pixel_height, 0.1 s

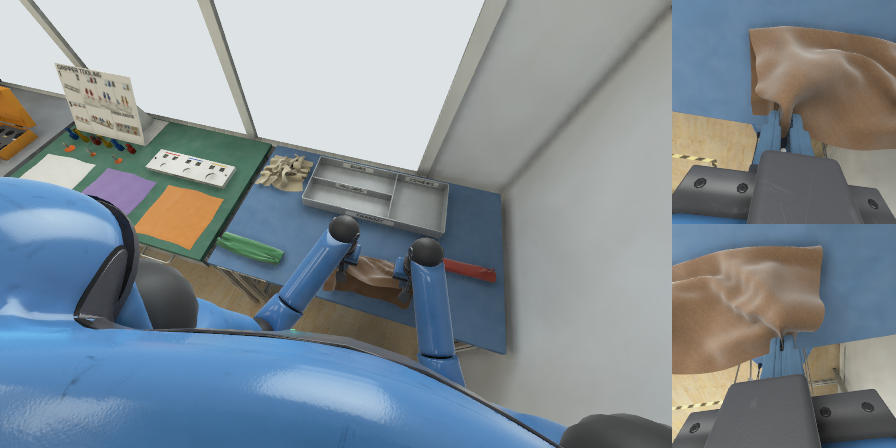R 210 771 246, 0 100 0, 96 0 -29, 3. L 22 769 306, 1 100 0, 96 -1 -28, 12. Base. Camera 896, 0 86 51, 100 0 0

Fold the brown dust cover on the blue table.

R403281125500500500498 L342263127500500500494 B500500500
